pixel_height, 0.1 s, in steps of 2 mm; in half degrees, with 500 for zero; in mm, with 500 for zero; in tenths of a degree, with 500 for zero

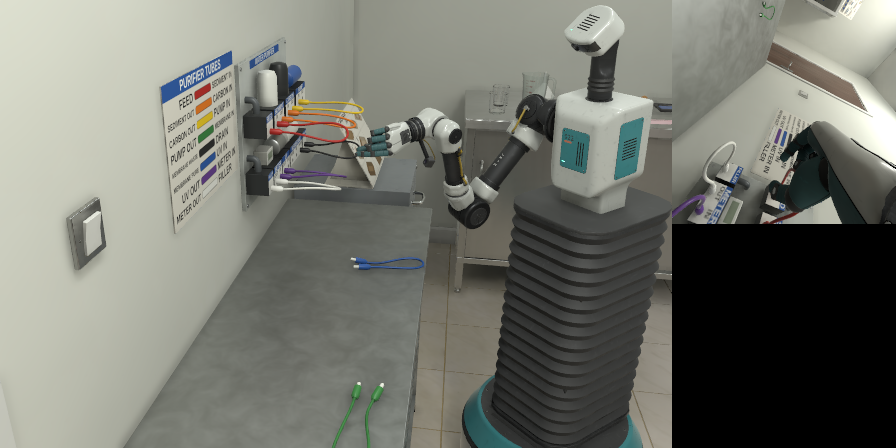R 68 538 1711, -97 23 8, -10 -6 -99, 17, tips 15 25 124, 15 70 126, 6 44 74, -10 40 66, -21 39 59. Base. Camera 1668, 0 40 92, 100 0 0

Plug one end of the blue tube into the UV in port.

R360151565500500500499t500501499i500500500m500500500r500500500l501500500 B500499539
